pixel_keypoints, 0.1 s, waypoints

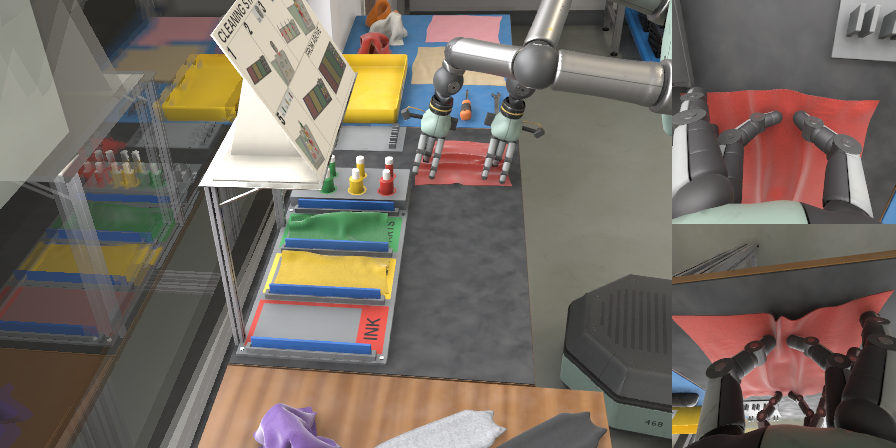R 422 -169 2050, -16 77 62, -18 59 -78, 11, tips 0 -19 143, 23 87 140, 0 10 143, -23 85 142. L 246 -184 2089, -17 77 62, 18 -59 79, 12, tips 0 20 144, 23 -89 140, 0 -9 143, -23 -87 141. Base. Camera 1097, -7 -81 -58

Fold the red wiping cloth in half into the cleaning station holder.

R670349501656403499656410503t500505500i500493504m500496499r500503498 L599346500589399498588404502t500492499i500504502m500502499r500505503 B500500499
